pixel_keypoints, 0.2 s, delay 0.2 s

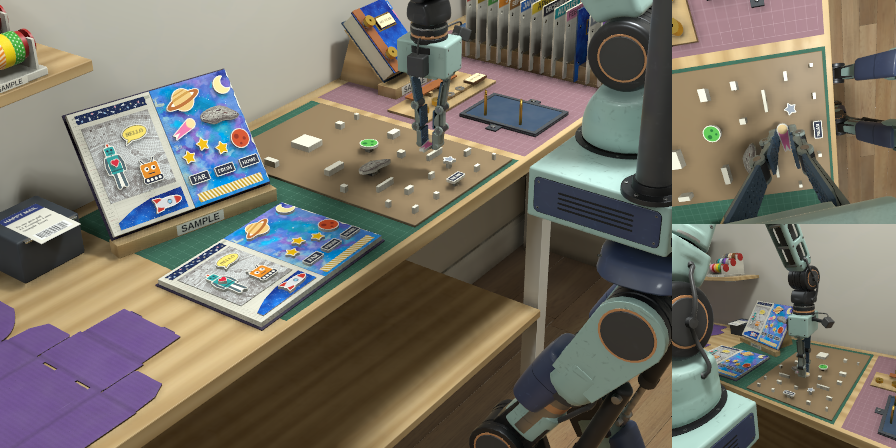R 166 -157 1976, 5 87 49, 84 23 -49, 18. Base. Camera 917, -4 -87 -49

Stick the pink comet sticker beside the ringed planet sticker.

R552296471545390470562394473 B500500500
